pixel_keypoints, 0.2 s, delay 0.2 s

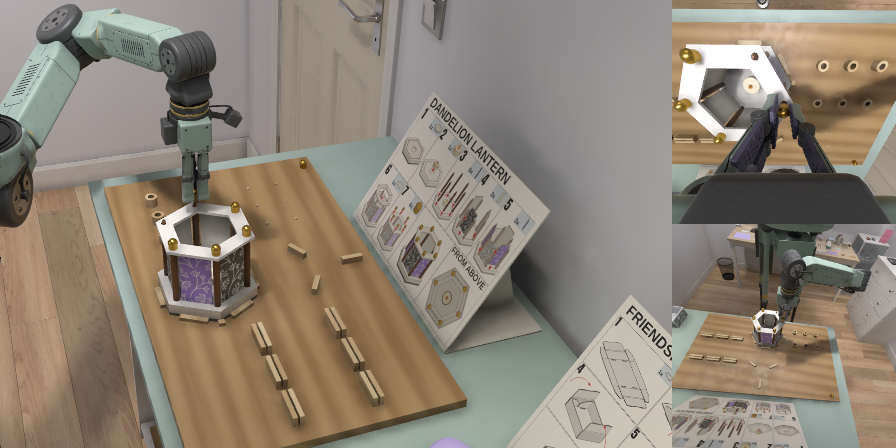R -245 -63 1556, -5 81 58, -36 -56 75, 14. Base. Camera 1054, 5 -81 -58

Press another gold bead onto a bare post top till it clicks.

R355357502360454503356441501 B500500500
